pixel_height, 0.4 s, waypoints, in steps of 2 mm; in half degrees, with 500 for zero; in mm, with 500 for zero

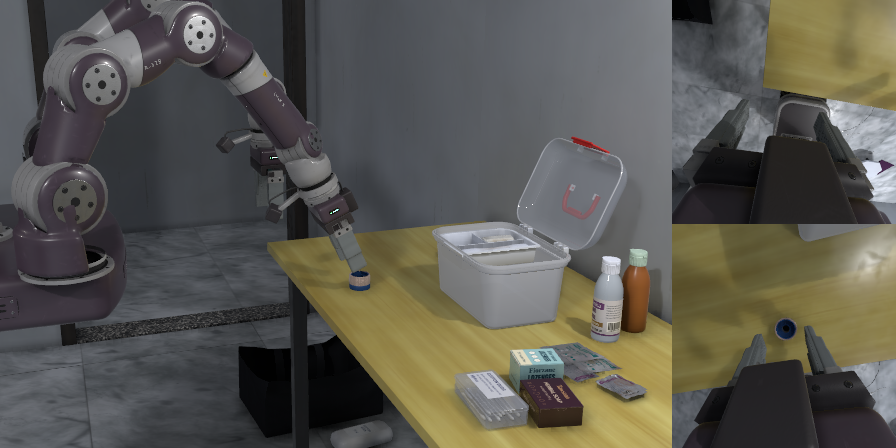R 23 478 1427, 39 92 11, 29 0 -96, 57. L -135 447 1650, 0 100 0, 31 0 -95, 94. Camera 1255, 0 28 96, 100 1 0

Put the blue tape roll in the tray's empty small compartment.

R357273372500500500500 L268205404
